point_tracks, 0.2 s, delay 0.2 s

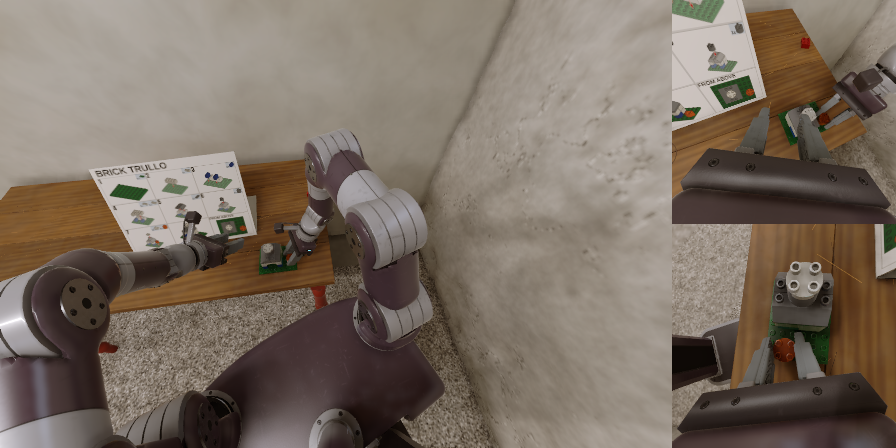R -153 110 828, -49 65 59, -39 -76 52, 30. L -293 48 702, 27 -17 95, 93 31 -21, 40. Base. Camera 789, 0 -55 -83
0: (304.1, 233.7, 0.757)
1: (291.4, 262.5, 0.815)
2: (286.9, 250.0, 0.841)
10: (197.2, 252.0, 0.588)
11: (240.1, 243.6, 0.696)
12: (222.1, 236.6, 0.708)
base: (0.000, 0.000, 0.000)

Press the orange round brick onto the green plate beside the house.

0: (303.8, 233.9, 0.765)
1: (290.1, 259.2, 0.828)
2: (288.3, 254.3, 0.839)
10: (197.1, 252.2, 0.588)
11: (240.0, 243.7, 0.695)
12: (222.0, 236.7, 0.708)
